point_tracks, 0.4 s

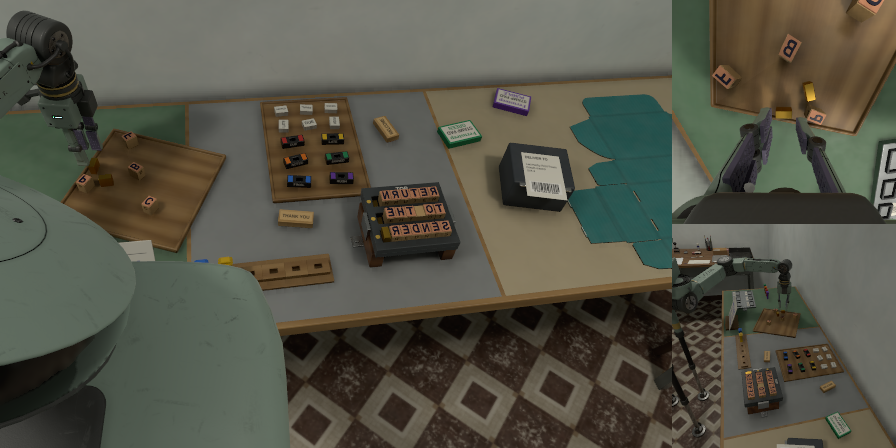R -477 -141 1070, -7 60 80, -3 80 -60, 31. Base. Camera 865, 7 -60 -80
0: (64.3, 99.7, 0.974)
1: (87.8, 139.1, 1.085)
2: (79.9, 158.3, 1.054)
base: (0.000, 0.000, 0.000)

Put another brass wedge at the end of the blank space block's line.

0: (68.8, 105.4, 0.985)
1: (91.9, 143.8, 1.097)
2: (83.5, 163.0, 1.066)
